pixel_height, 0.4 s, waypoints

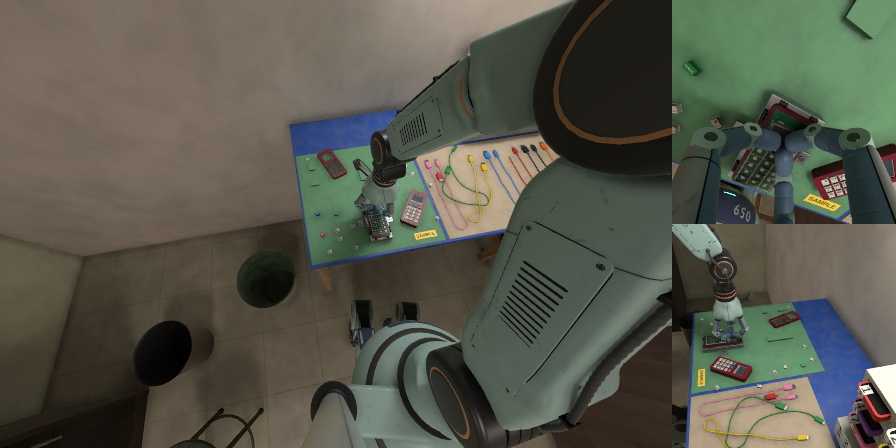R 114 589 315, 0 100 0, 98 0 18, 6, tips 0 -12 132, 9 5 131, -9 5 131. Base. Camera 619, 0 91 41, 100 0 0

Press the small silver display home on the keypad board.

R372210009500500500507t500499501i504502502m496502502 B500500500
